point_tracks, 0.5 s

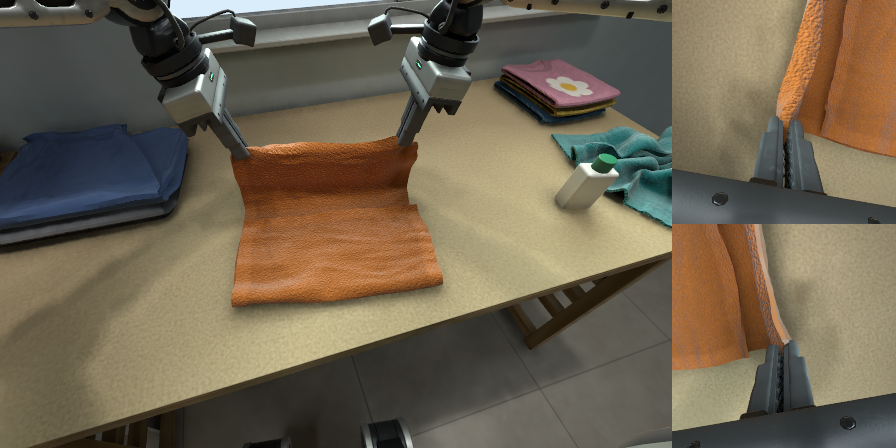R 108 -138 481, -20 63 75, -14 -78 61, 3. L -145 -113 461, 29 56 78, 14 78 -61, 4. Base. Head -8 50. Camera 400, 0 -64 -77
0: (439.4, 55.6, 0.391)
1: (406.2, 139.4, 0.474)
2: (402.1, 130.7, 0.488)
10: (185.5, 72.5, 0.368)
11: (238.3, 152.6, 0.454)
12: (239.1, 142.6, 0.469)
base: (0.000, 0.000, 0.000)
head: (-0.140, 0.873)

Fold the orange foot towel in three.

0: (451.3, 65.9, 0.366)
1: (412.8, 150.4, 0.453)
2: (408.9, 141.7, 0.464)
10: (180.0, 84.0, 0.344)
11: (236.6, 164.5, 0.433)
12: (237.2, 153.5, 0.447)
head: (-0.140, 0.872)
